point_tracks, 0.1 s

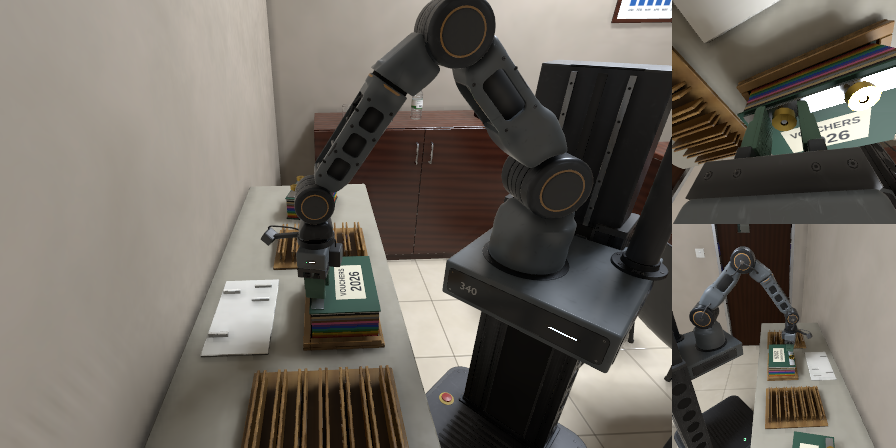R -36 122 773, 1 88 47, 16 -46 87, 33. Base. Camera 569, -1 -89 -46
0: (314.7, 231.8, 0.717)
1: (314.2, 292.6, 0.749)
2: (319.4, 276.7, 0.796)
base: (0.000, 0.000, 0.000)

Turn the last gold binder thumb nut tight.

0: (314.8, 231.7, 0.717)
1: (314.6, 291.2, 0.753)
2: (319.1, 278.0, 0.792)
